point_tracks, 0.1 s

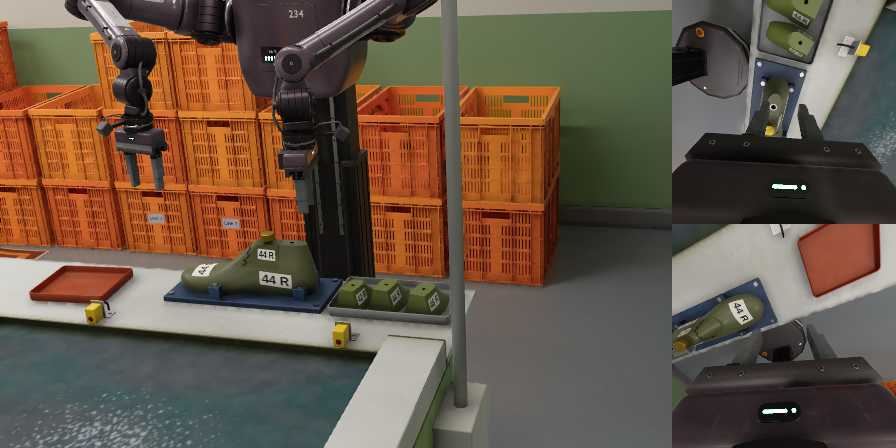R -415 -91 1983, 8 93 35, -82 -14 55, 64. L -62 -43 1848, 8 93 35, -17 36 -92, 40. Base. Camera 825, -7 -93 -35
0: (137.8, 128.6, 1.941)
1: (159.9, 183.8, 1.960)
2: (132.8, 179.5, 2.006)
10: (299.2, 145.8, 1.805)
11: (301.7, 207.2, 1.820)
12: (307.8, 197.2, 1.875)
base: (0.000, 0.000, 0.000)

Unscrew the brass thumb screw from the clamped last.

0: (137.9, 128.6, 1.941)
1: (160.0, 183.7, 1.960)
2: (132.8, 179.4, 2.006)
10: (287.3, 148.1, 1.820)
11: (283.9, 208.6, 1.840)
12: (301.7, 199.4, 1.885)
